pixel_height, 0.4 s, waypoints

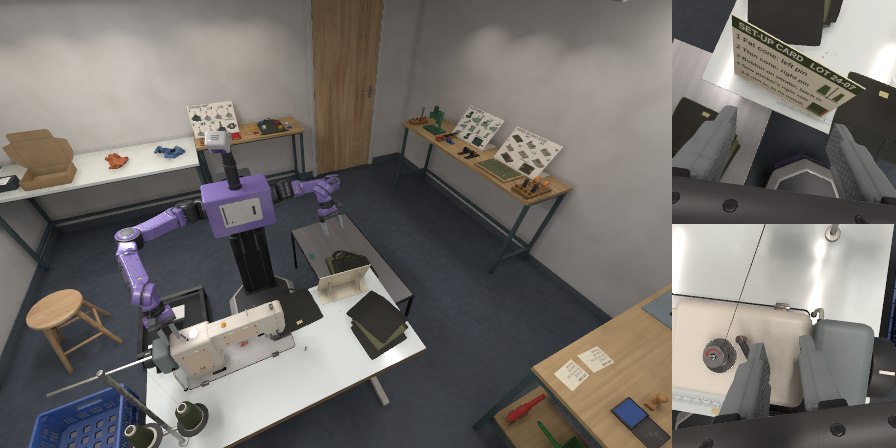R -619 1077 561, 28 91 -32, -75 0 -66, 28. L 0 985 1090, 26 90 -34, -79 0 -62, 80. Base. Camera 1359, 1 66 75, 100 -1 0

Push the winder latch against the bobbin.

R176335266500494500500 L333228374 B500500500
